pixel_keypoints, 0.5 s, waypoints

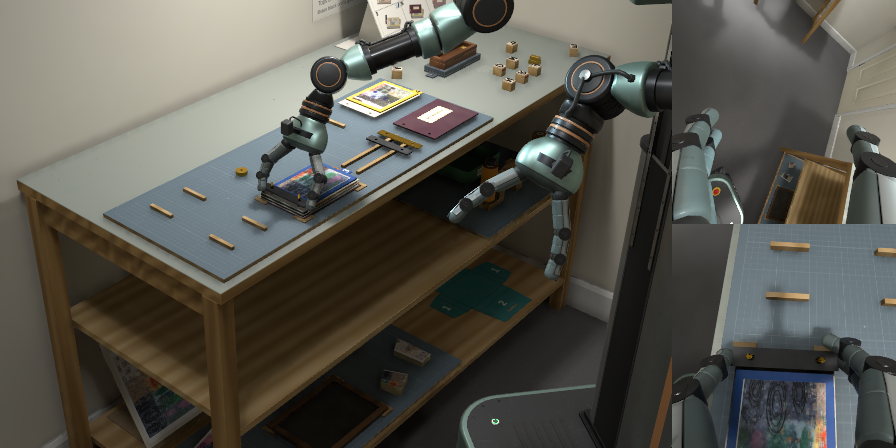R -96 -62 1907, -35 93 9, -82 -35 46, 98, tips 0 -61 146, 12 46 148, -12 61 146. L 228 22 1336, -50 86 7, -86 -51 4, 126, tips 0 75 145, 12 -74 147, -12 -74 147. Base. Camera 1008, 1 -85 -53

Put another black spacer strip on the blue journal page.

R472368502471470504428442500t500500501i500500500m500500501 L714407500621481500715564500 B500500500
